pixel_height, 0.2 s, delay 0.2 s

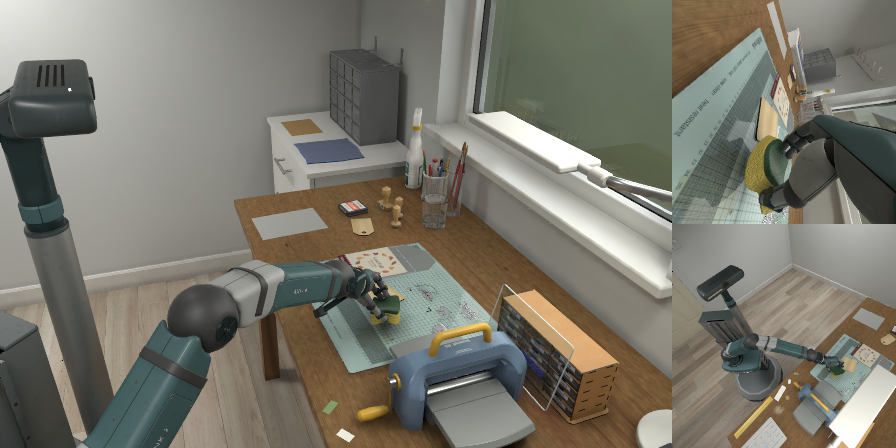R 101 785 1061, 57 82 10, 1 -13 99, 58, tips 14 9 125, 21 84 126, 4 79 125. Camera 851, 0 47 88, 100 1 0

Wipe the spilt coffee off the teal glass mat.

R384327024498503500486t501506500i500494500m500500500
